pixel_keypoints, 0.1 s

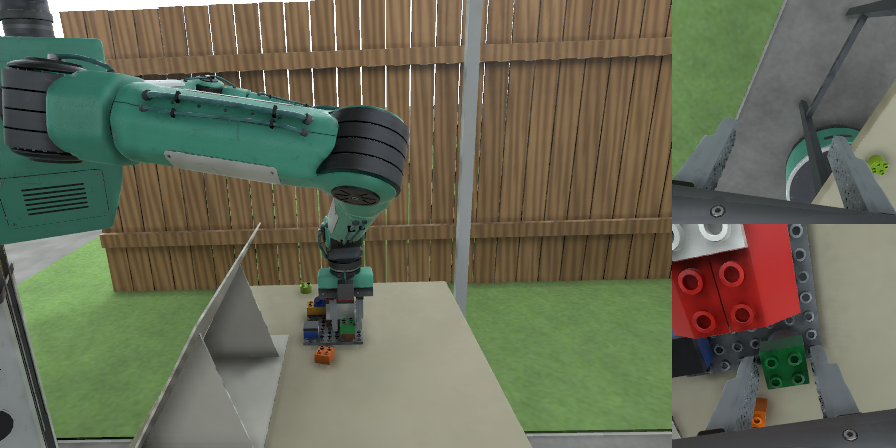R 24 212 950, 4 96 29, 100 -3 -3, 41. L -9 -89 1367, 3 96 28, 23 27 -93, 73. Base. Camera 521, -4 -96 -29

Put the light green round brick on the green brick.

R508563498496642498524641498 L495397500 B500500500
